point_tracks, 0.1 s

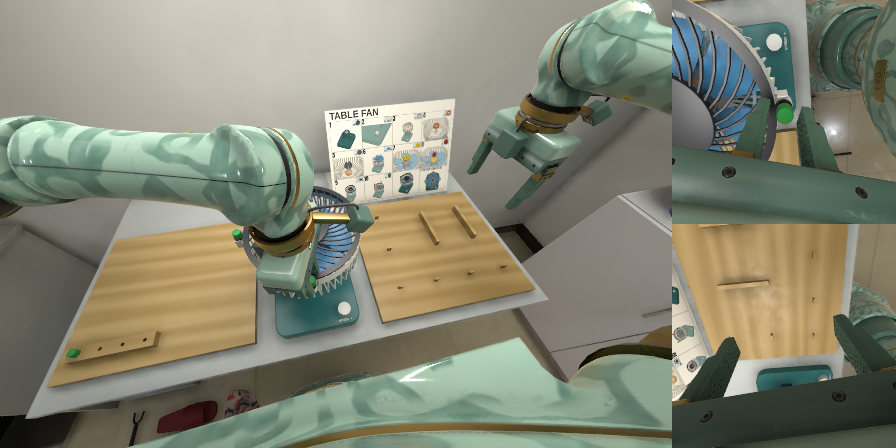R 301 -76 430, 0 61 79, 33 75 -58, 92. L -42 87 355, 11 62 78, -14 78 -61, 28. Base. Camera 1367, 0 -61 -79
0: (536.4, 122.8, 0.335)
1: (472.0, 165.7, 0.462)
2: (515.3, 203.5, 0.398)
10: (287.5, 233.9, 0.262)
11: (305.1, 292.8, 0.341)
12: (311.7, 264.4, 0.370)
base: (0.000, 0.000, 0.000)

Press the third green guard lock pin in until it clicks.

0: (536.8, 122.8, 0.335)
1: (472.3, 165.7, 0.462)
2: (515.5, 203.5, 0.397)
10: (288.7, 233.2, 0.261)
11: (305.0, 292.2, 0.340)
12: (311.6, 263.8, 0.369)
base: (0.000, 0.000, -0.001)
